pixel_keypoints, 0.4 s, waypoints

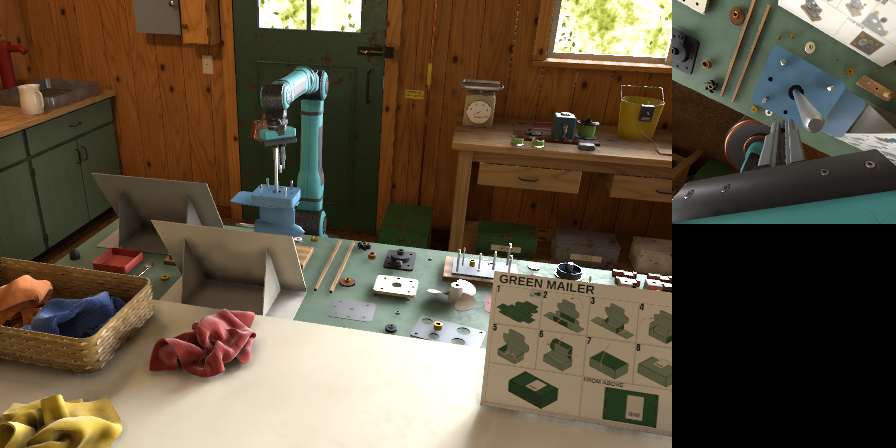R -187 -197 1979, 4 94 34, -89 18 -42, 6. Base. Camera 967, 2 -91 -41

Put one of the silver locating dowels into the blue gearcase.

R442370504446422503441423505 B500500500
